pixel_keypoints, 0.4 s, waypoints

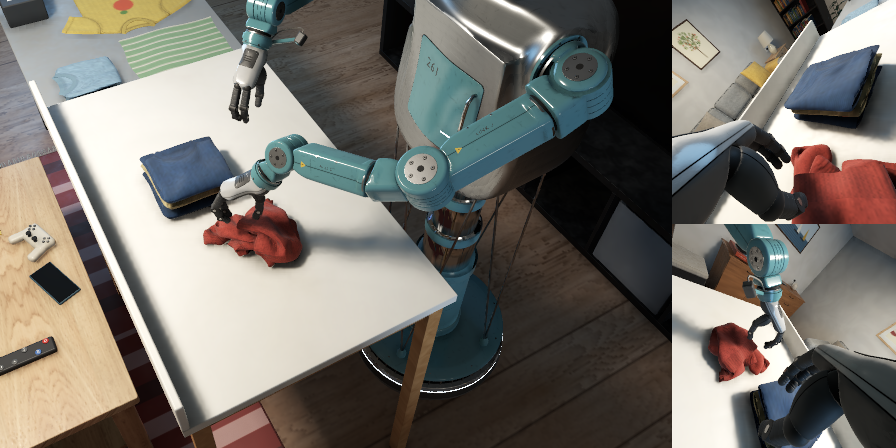R -191 -257 1496, -6 70 71, -41 63 -66, 50, tips 15 15 124, 21 79 125, 4 79 125. L -201 -20 1432, -2 65 76, 100 1 2, 44, tips 16 -19 124, 21 -77 125, 4 -78 125. Base. Camera 1171, 3 -65 -76

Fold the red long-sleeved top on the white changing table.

R413258500423315501406341499t500500500i500500500m500500500 L400426501419484501392484501t500499500i500502500m500504500
